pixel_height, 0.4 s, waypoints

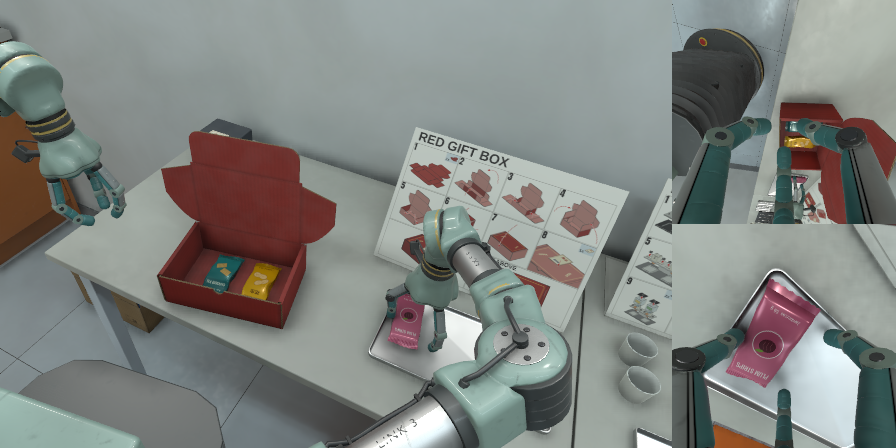R 210 720 523, 0 100 0, 96 0 -27, 99, tips 0 -58 147, 50 29 147, -50 29 147. L -377 530 593, 20 98 -5, -31 12 95, 34, tips 0 25 147, 22 -12 147, -22 -13 147. Base. Camera 746, 4 67 74, 100 -6 0

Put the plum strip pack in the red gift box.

R422321019500500500501t500500500i500500500m500500500 L101209216499499500501t500500500i500500500m500500500
